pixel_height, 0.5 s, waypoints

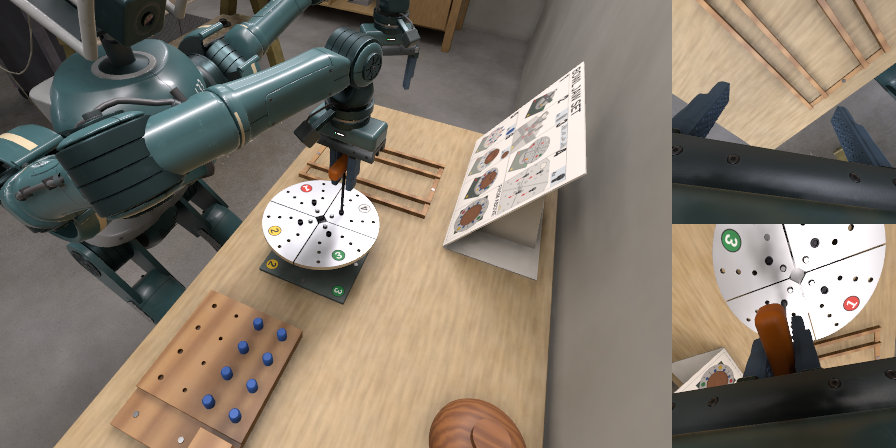R 34 426 482, 1 100 0, -87 0 50, 17. L 122 414 797, 1 100 1, -99 1 -15, 106. Base. Camera 617, 4 75 67, 100 -5 0

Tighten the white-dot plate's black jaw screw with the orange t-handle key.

R342179190501628501483 L380083203 B500500500
